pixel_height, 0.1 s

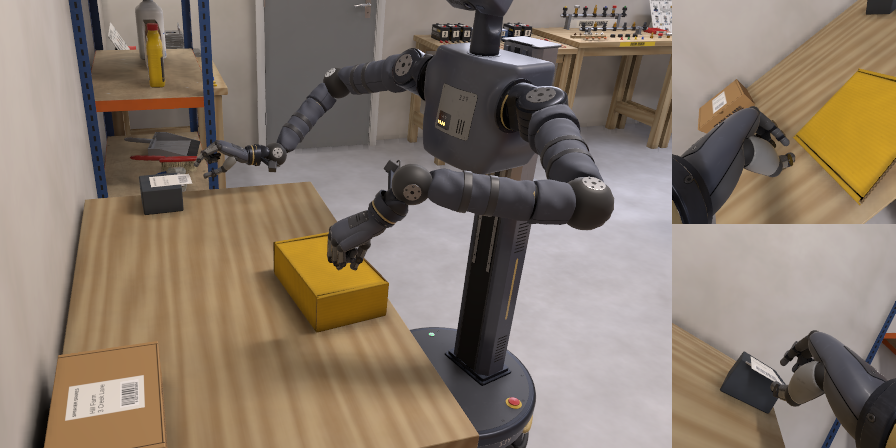R -365 676 1695, -79 54 -28, -51 -84 -18, 17, tips 15 24 124, 16 69 126, 6 43 74, -10 40 66, -22 39 59. L 43 611 1055, -1 98 17, 100 -1 9, 4, tips 15 -33 124, 16 -60 125, 6 -43 74, -10 -40 66, -22 -39 59. Base. Camera 778, 2 45 90, 100 -4 0

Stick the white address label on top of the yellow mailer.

R196173087500500500499t500501500i499499500m499500500r500500500l500500500 L346263167500500500501t501500500i500500500m499500500r500500499l500500500 B500500500
